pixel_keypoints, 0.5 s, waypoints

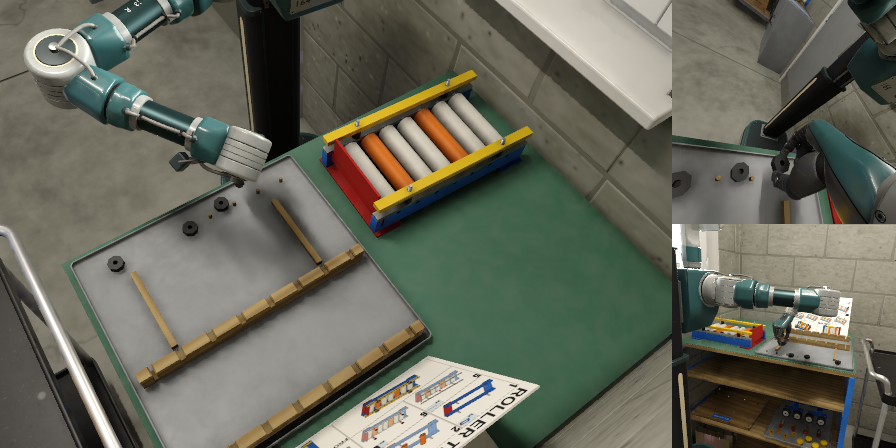R -187 -95 1138, -6 51 86, -18 -85 50, 11, tips 15 30 124, 16 67 125, 7 44 67, -10 40 60, -21 40 55. Base. Camera 1013, 5 -51 -86

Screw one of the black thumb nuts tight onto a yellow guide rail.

R441322458444395463443382459t501513497i502487497m500501496r500502496l500501497 B500500500
